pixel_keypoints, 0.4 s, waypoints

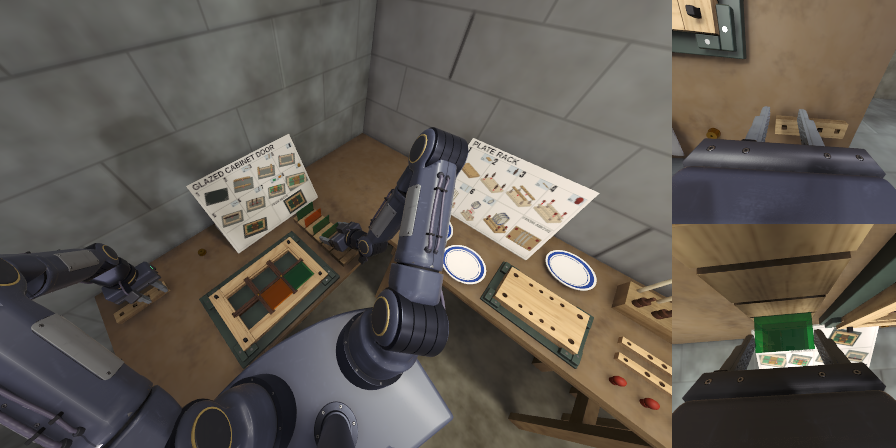R -17 30 862, -58 -14 80, -71 57 -41, 84. L -563 217 697, 0 58 81, -71 57 -41, 39. Base. Camera 767, 0 -58 -81

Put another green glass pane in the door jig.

R514512468503493470486514474 L291581500308615497330591503
